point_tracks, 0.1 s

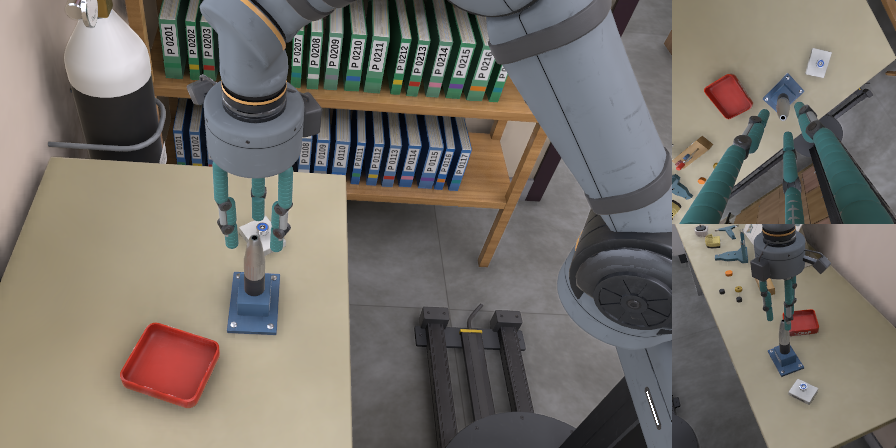R -99 7 797, -9 65 76, 3 -76 65, 47. Camera 781, 10 -65 -76
0: (254.0, 157.7, 0.707)
1: (251.6, 249.7, 0.776)
2: (257.4, 208.2, 0.819)

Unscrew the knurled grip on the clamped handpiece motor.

0: (255.1, 177.9, 0.729)
1: (248.4, 265.2, 0.797)
2: (262.2, 225.1, 0.841)
